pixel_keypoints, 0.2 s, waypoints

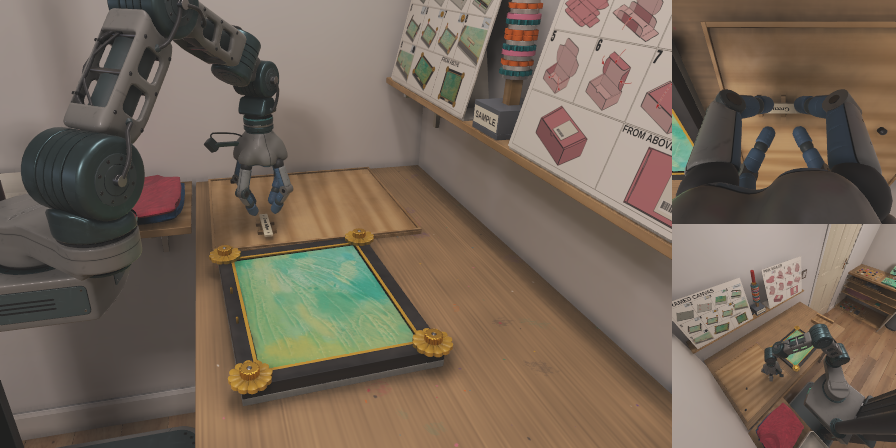R -156 -46 1140, 0 90 44, 52 -37 77, 44, tips 0 -32 158, 32 0 157, 0 32 158, -32 0 157. Base. Camera 520, 1 -90 -44

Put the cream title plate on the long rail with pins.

R425394504417481504436466503t500500500i500500500m500500499r500500501 B499500500
